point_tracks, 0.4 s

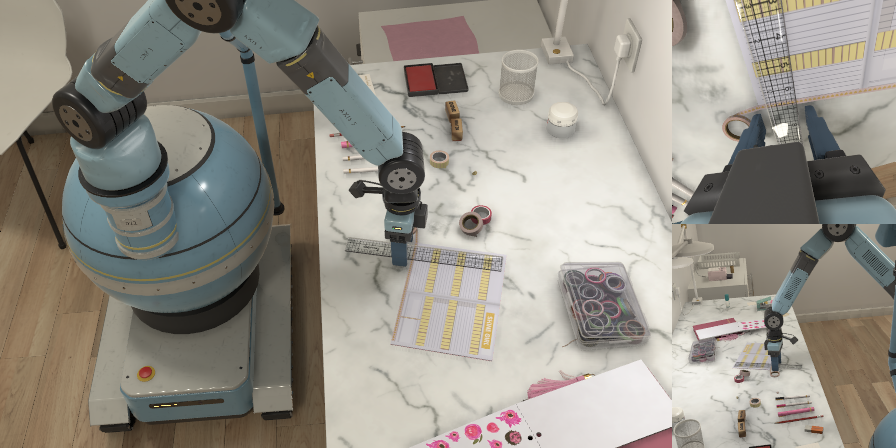R 130 46 1503, 8 68 73, -23 72 -65, 54. Camera 1146, -8 -68 -73
0: (400.8, 203.6, 1.416)
1: (405.0, 233.0, 1.527)
2: (398.3, 261.1, 1.479)

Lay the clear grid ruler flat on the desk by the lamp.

0: (400.5, 203.4, 1.416)
1: (403.8, 236.9, 1.520)
2: (399.1, 256.6, 1.486)
